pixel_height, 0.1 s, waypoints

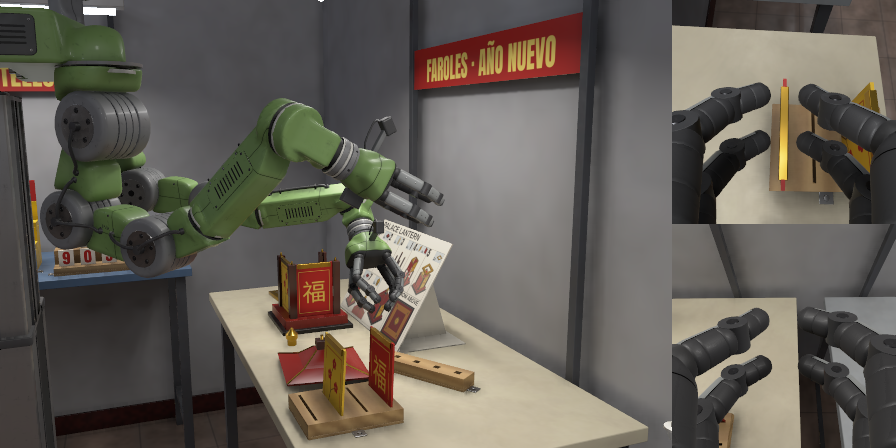R 138 142 985, 81 50 30, 35 0 -94, 18, tips 18 -17 147, 18 17 146, -18 17 146, -18 -17 147. L 84 355 1201, 21 71 -67, -94 -4 -33, 17, tips 18 17 147, 18 -17 147, -18 -17 147, -18 17 147. Base. Camera 576, 0 17 99, 100 2 0

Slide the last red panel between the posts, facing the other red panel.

R425207434500500500499t500500500i500500500m500499500r500500500 L383326173500498500501t500500500i500500500m500500500r500501500 B500500500
